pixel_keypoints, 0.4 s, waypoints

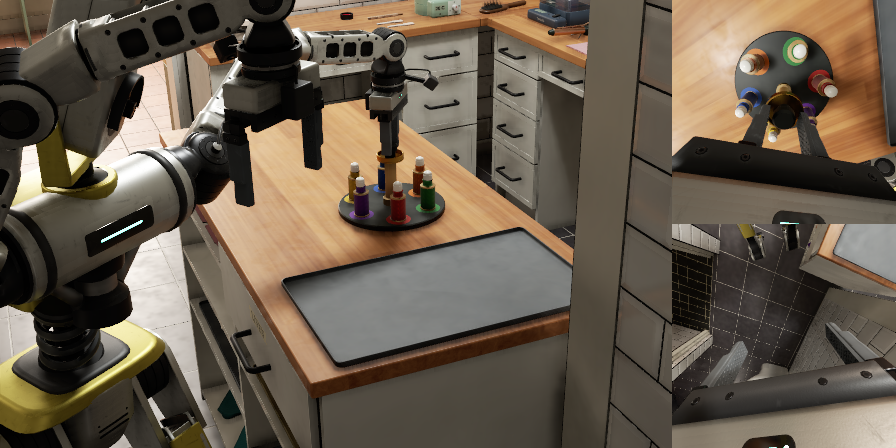R -63 -55 1085, 5 90 43, 60 -37 71, 110. L 110 -160 1951, 5 90 43, -34 42 -84, 38. Base. Camera 848, -5 -90 -43

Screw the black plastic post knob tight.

R435274500 L551297500547387505559377495 B500500500
